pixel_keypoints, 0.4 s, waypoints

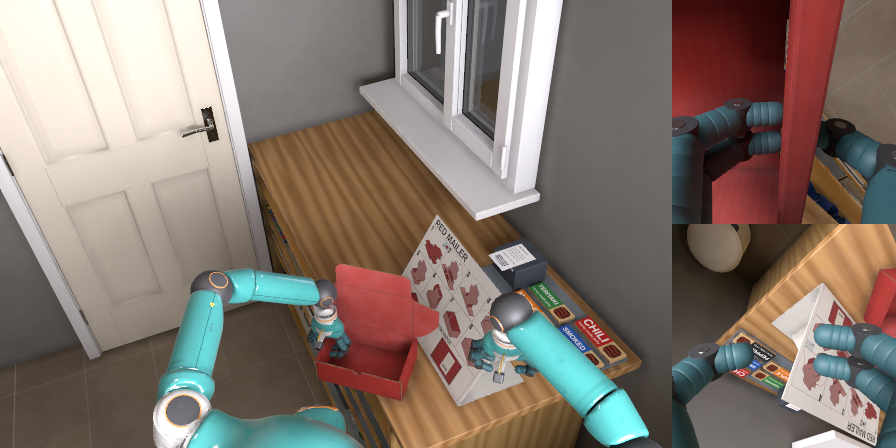R 340 291 1271, 16 58 80, -94 -17 31, 40, tips 0 -29 130, 12 28 131, -12 28 130. L -13 353 1732, 9 76 64, -94 -16 31, 4, tips 0 14 129, 12 -7 130, -12 -7 131. Base. Camera 1389, -8 -77 -64

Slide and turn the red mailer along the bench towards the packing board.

R669674501680717501653708500t500501500i500500500m500500500 L490647500492688499497690501t500488493i500511493m500509495 B509436570
